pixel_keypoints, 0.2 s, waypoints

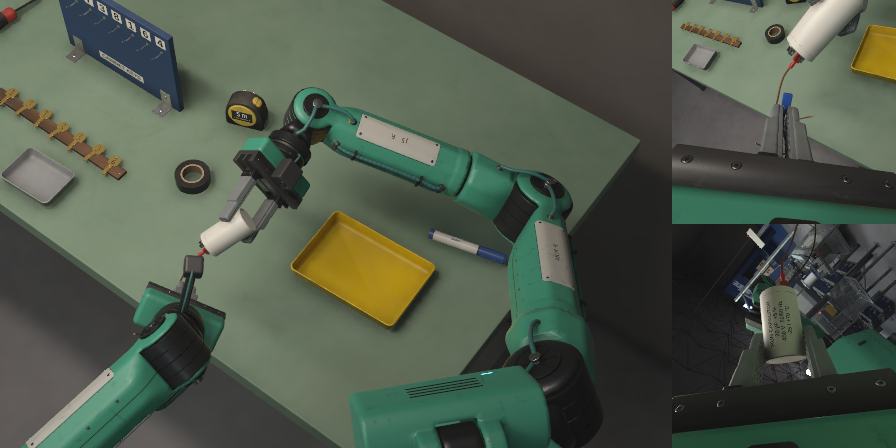R -140 1 1607, -48 78 -40, 55 62 56, 39. L -212 96 1567, -6 -28 96, 90 40 18, 4. Camera 2427, 1 -56 -83

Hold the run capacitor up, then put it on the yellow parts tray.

R439416492384492492408525486 L327655496340601494328589493
